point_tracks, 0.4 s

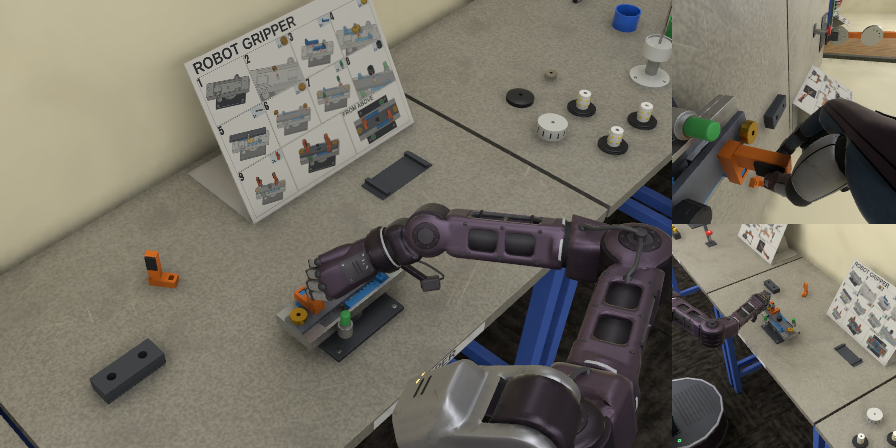R -29 87 1239, -53 12 84, -70 49 -52, 5, tips 12 26 104, 14 51 105, 6 38 53, -9 36 47, -19 35 43. Base. Camera 1046, 0 -72 -70
0: (361.0, 277.4, 1.138)
1: (321.2, 278.4, 1.245)
2: (308.8, 287.5, 1.232)
3: (0.012, 0.026, 0.104)
4: (0.014, 0.051, 0.105)
5: (0.006, 0.038, 0.053)
6: (-0.009, 0.036, 0.047)
7: (-0.019, 0.035, 0.043)
base: (0.000, 0.000, 0.000)

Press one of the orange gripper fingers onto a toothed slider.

0: (360.7, 277.8, 1.137)
1: (323.6, 276.7, 1.247)
2: (305.7, 289.8, 1.228)
3: (0.012, 0.019, 0.104)
4: (0.013, 0.059, 0.105)
5: (0.006, 0.037, 0.057)
6: (-0.009, 0.035, 0.050)
7: (-0.019, 0.034, 0.046)
